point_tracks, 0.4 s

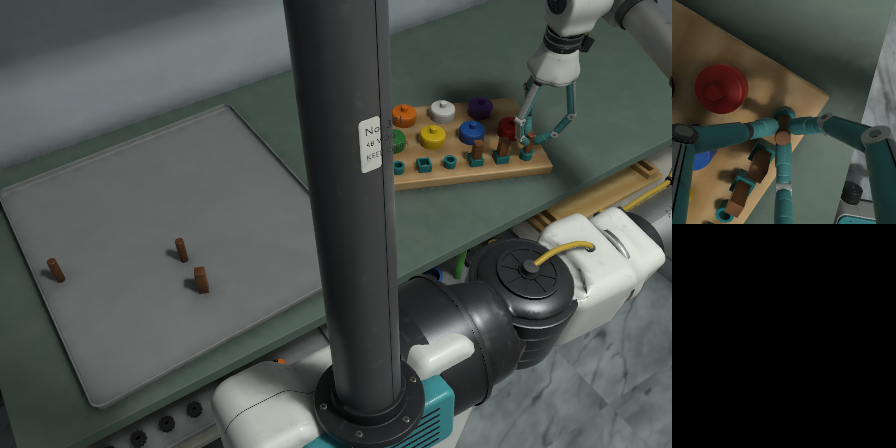R 362 -161 1178, -1 64 77, 17 76 -63, 10, tips 0 -12 199, 10 5 199, -10 5 199. Base. Camera 836, 0 -67 -74
0: (546.6, 84.5, 1.086)
1: (526.7, 131.2, 1.188)
2: (532.5, 142.1, 1.169)
3: (0.000, -0.012, 0.199)
4: (0.010, 0.005, 0.199)
5: (-0.010, 0.005, 0.199)
base: (0.000, 0.000, 0.000)

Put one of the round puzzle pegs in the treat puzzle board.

0: (546.4, 85.4, 1.093)
1: (527.3, 134.8, 1.190)
2: (531.2, 141.8, 1.177)
3: (0.000, -0.008, 0.198)
4: (0.003, 0.002, 0.197)
5: (-0.003, 0.002, 0.197)
